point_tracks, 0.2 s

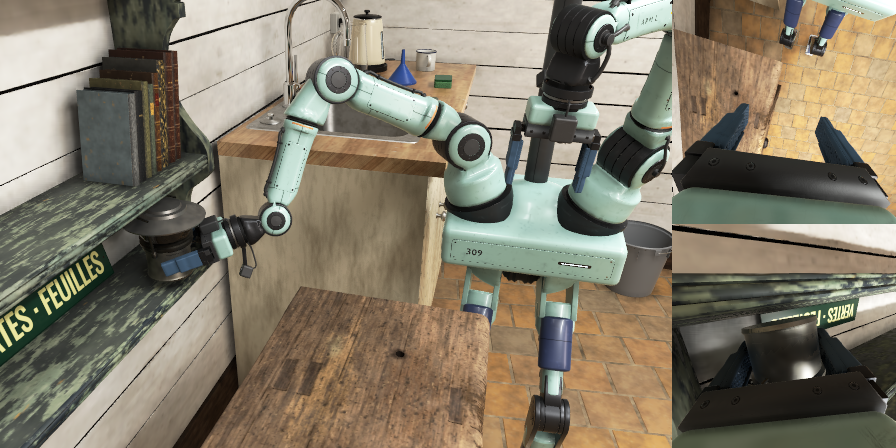R -333 64 1157, -93 34 -12, 27 43 -87, 86. L 326 -72 910, -5 85 52, 98 14 -13, 94. Camera 1401, 1 -90 -44
0: (225.5, 234.5, 1.171)
1: (167.5, 243.0, 1.203)
2: (168.4, 268.3, 1.111)
10: (562.2, 103.6, 0.848)
11: (580.4, 181.9, 0.903)
12: (505.7, 172.6, 0.917)

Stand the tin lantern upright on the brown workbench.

0: (242.8, 234.3, 1.170)
1: (182.3, 247.2, 1.185)
2: (190.1, 269.6, 1.105)
10: (550.3, 125.7, 0.855)
11: (558.5, 197.6, 0.929)
12: (488.6, 187.0, 0.926)
